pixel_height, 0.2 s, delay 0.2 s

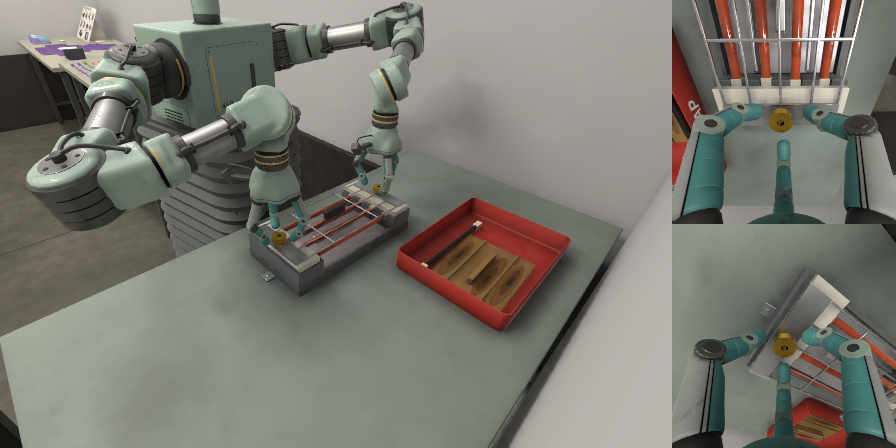R -103 421 560, 0 100 1, 67 -1 74, 47, tips 0 -32 147, 28 16 147, -27 15 147. L 120 421 780, 0 100 0, -96 0 28, 52, tips 0 33 146, 31 -18 147, -28 -17 147. Base. Camera 525, 2 58 82, 100 -3 0

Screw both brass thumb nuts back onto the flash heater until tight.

R249209159500500500527t500487500i512507500m488508500 L382153160499500499522t500512500i507496500m489494500 B500500500
